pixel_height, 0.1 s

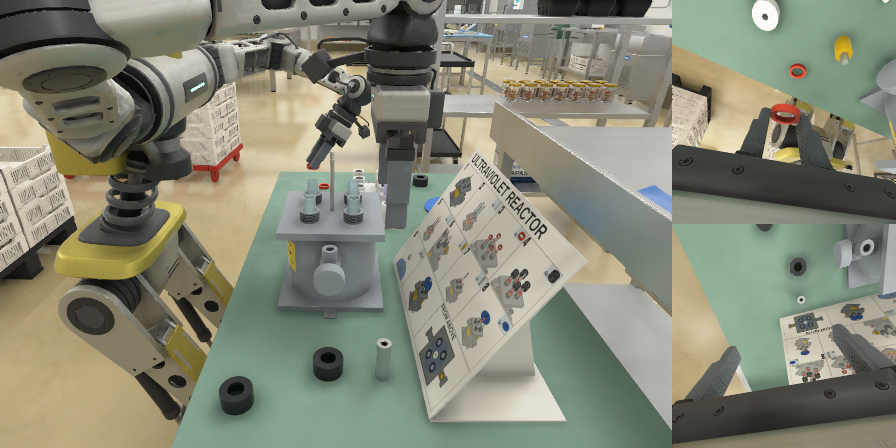R 63 191 452, 0 100 0, 3 0 100, 110. L -56 366 1068, -55 82 -15, 26 0 -96, 32. Base. Camera 523, 0 45 89, 100 -1 0

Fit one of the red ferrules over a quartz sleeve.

R390192331 L312156189499490500468 B500500500
